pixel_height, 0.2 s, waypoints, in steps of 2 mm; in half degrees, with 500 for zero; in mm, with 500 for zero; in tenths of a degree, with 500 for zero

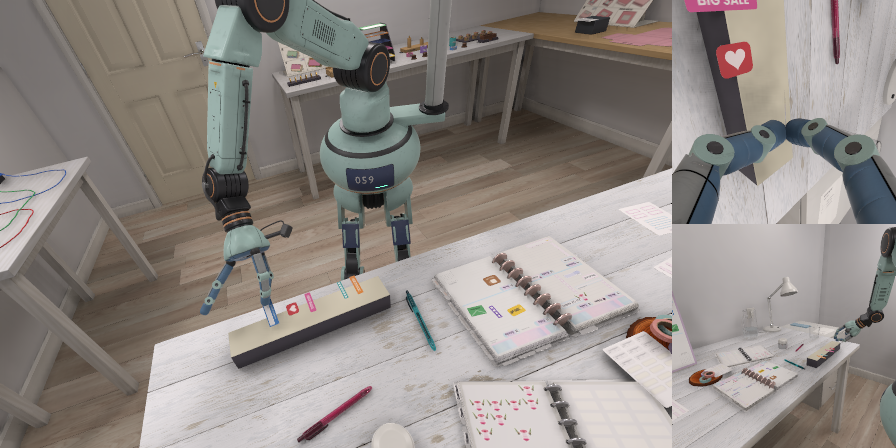R -222 504 425, 25 69 -68, -33 -60 -73, 70, tips 0 -7 147, 7 5 148, -98 57 127. Base. Camera 1353, -9 62 78, 99 14 0

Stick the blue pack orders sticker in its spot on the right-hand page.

R261296428500500500497t500502499i499498500m500500500 B500500500
